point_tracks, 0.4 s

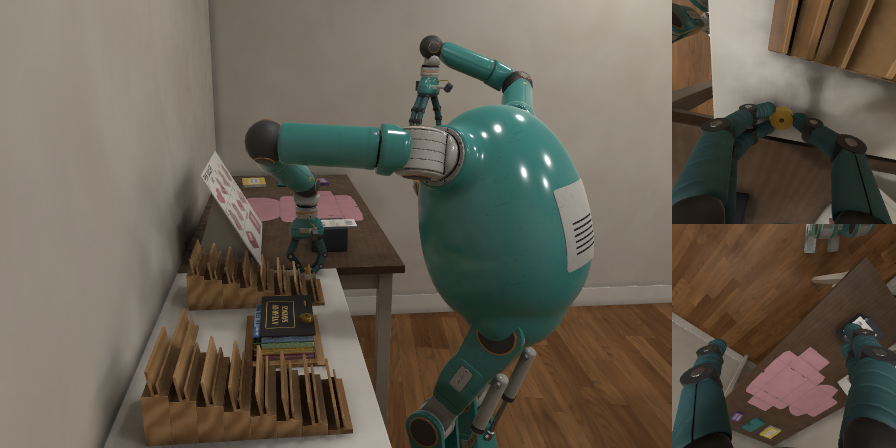R 291 -320 1843, -1 96 29, -64 21 -74, 126, tips 0 -75 146, 12 74 147, -12 74 147. L -79 120 1577, 0 96 29, -96 8 -27, 18, tips 0 17 145, 12 -18 146, -12 -18 146. Base. Camera 576, 1 -96 -28
0: (428.2, 84.4, 1.809)
1: (437.6, 121.0, 1.897)
2: (413.8, 125.0, 1.789)
3: (0.000, -0.075, 0.146)
4: (0.012, 0.074, 0.147)
5: (-0.012, 0.074, 0.147)
10: (305.6, 224.7, 1.543)
11: (299.5, 267.4, 1.572)
12: (312.9, 266.0, 1.582)
13: (0.000, 0.017, 0.145)
14: (0.012, -0.018, 0.146)
15: (-0.012, -0.018, 0.146)
base: (0.000, 0.000, 0.000)

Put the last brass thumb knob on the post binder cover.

0: (428.2, 84.5, 1.809)
1: (437.6, 121.1, 1.897)
2: (413.8, 125.0, 1.789)
10: (304.5, 205.2, 1.496)
11: (300.9, 249.4, 1.527)
12: (309.1, 248.3, 1.535)
13: (0.000, 0.006, 0.141)
14: (0.012, -0.009, 0.143)
15: (-0.012, -0.010, 0.144)
